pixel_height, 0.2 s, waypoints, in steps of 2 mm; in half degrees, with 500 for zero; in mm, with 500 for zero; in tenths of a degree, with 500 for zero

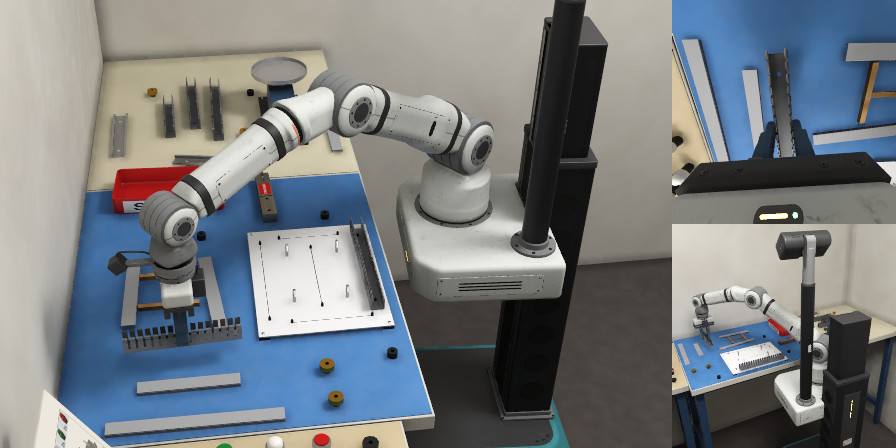R -249 1035 1177, 0 100 0, -19 0 98, 24. Base. Camera 1959, 0 57 82, 100 0 0

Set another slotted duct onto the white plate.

R204311476500500500476 B500500500
